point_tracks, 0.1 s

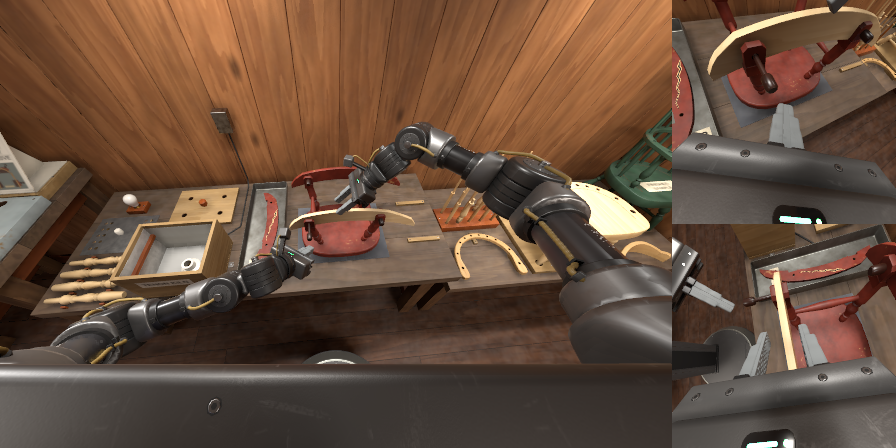R 12 -59 704, -64 50 58, -9 -80 59, 40. L -82 80 685, 40 -18 90, 87 40 -30, 0. Base. Camera 828, 0 -59 -81
0: (366.6, 180.9, 0.634)
1: (339.8, 211.5, 0.686)
2: (338.0, 197.1, 0.721)
10: (284.7, 262.5, 0.577)
11: (310.9, 250.7, 0.682)
12: (305.5, 247.9, 0.688)
base: (0.000, 0.000, 0.000)

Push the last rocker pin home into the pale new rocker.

0: (366.5, 180.8, 0.635)
1: (339.7, 211.3, 0.687)
2: (338.0, 197.0, 0.722)
10: (284.7, 262.6, 0.579)
11: (310.8, 250.6, 0.684)
12: (305.4, 247.8, 0.690)
base: (0.000, 0.000, 0.001)
